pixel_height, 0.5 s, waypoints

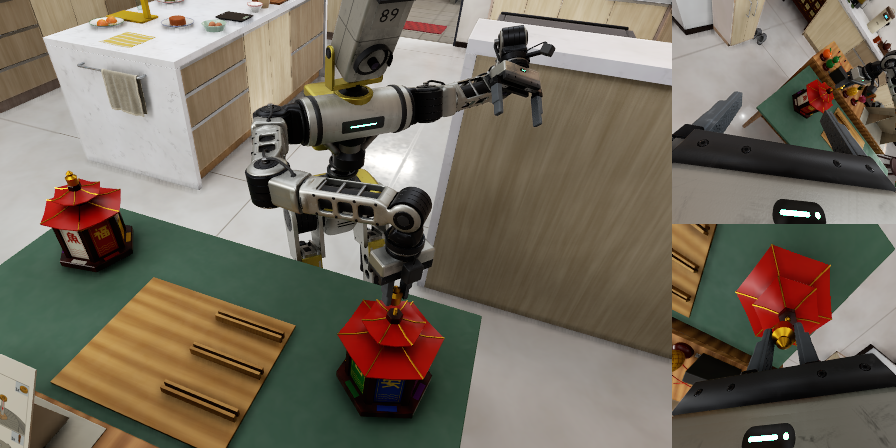R 135 653 585, 0 100 0, 89 0 46, 29. L 447 457 984, -2 59 -81, -92 -32 -21, 110. Base. Camera 953, 2 63 77, 100 -3 0

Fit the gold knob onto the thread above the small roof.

R398298290500499499493 L517114495 B500500500
